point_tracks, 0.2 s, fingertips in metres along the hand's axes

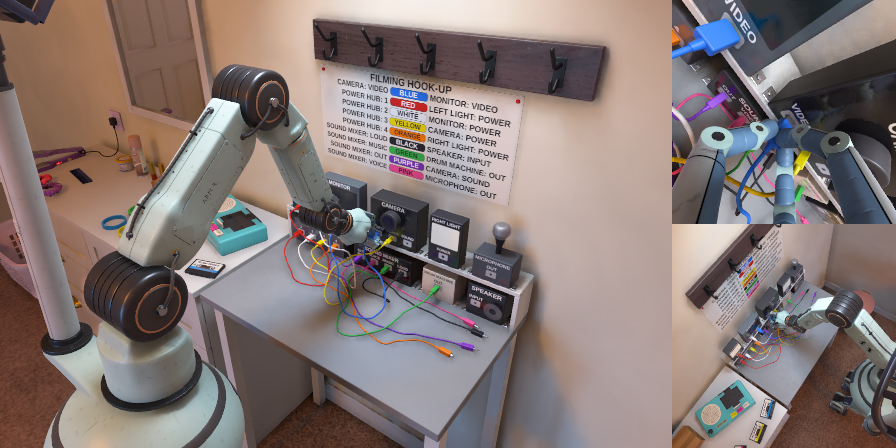R 95 26 1354, 52 19 83, 85 -19 -49, 6, tips 0 -15 146, 0 0 139, -14 9 147. Base. Camera 863, -4 -86 -51
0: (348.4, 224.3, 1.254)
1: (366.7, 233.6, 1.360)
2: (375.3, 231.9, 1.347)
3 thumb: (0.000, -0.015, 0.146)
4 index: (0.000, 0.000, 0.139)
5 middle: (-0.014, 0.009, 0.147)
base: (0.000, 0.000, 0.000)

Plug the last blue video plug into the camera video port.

0: (349.3, 223.3, 1.257)
1: (368.3, 232.5, 1.362)
2: (375.0, 231.1, 1.352)
3 thumb: (0.000, 0.003, 0.136)
4 index: (-0.003, -0.002, 0.137)
5 middle: (0.005, -0.011, 0.132)
